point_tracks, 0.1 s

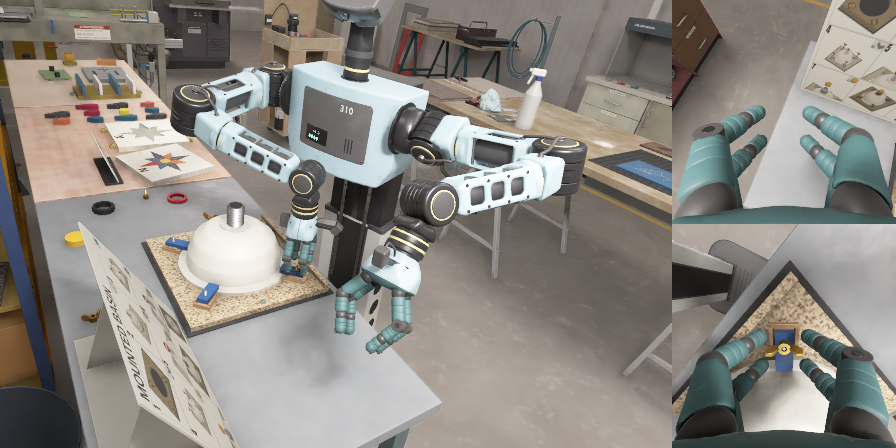R -88 92 1123, -12 86 49, -20 47 -86, 35, tips 18 -26 131, 19 25 131, -19 26 131, -19 -26 131. L 37 163 695, -46 88 -6, -80 -39 45, 38, tips 18 27 131, 19 -27 131, -19 -27 131, -19 27 130. Base. Camera 712, 13 -86 -50
0: (302.6, 217.8, 1.064)
1: (301.1, 255.4, 1.147)
2: (294.9, 267.8, 1.100)
3: (0.018, -0.026, 0.131)
4: (0.019, 0.025, 0.131)
5: (-0.019, 0.026, 0.131)
6: (-0.019, -0.026, 0.131)
10: (397.4, 261.0, 0.702)
11: (344.5, 324.1, 0.708)
12: (376.9, 343.5, 0.681)
13: (0.018, 0.027, 0.131)
14: (0.019, -0.027, 0.131)
15: (-0.019, -0.027, 0.131)
16: (-0.019, 0.027, 0.130)
base: (0.000, 0.000, 0.000)

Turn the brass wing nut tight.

0: (302.3, 218.0, 1.064)
1: (294.2, 255.4, 1.144)
2: (301.8, 268.3, 1.102)
3: (0.018, -0.025, 0.130)
4: (0.019, 0.026, 0.130)
5: (-0.019, 0.025, 0.131)
6: (-0.019, -0.026, 0.130)
10: (397.3, 260.9, 0.702)
11: (344.5, 324.1, 0.708)
12: (376.8, 343.3, 0.682)
13: (0.018, 0.027, 0.130)
15: (-0.019, -0.027, 0.130)
16: (-0.019, 0.027, 0.131)
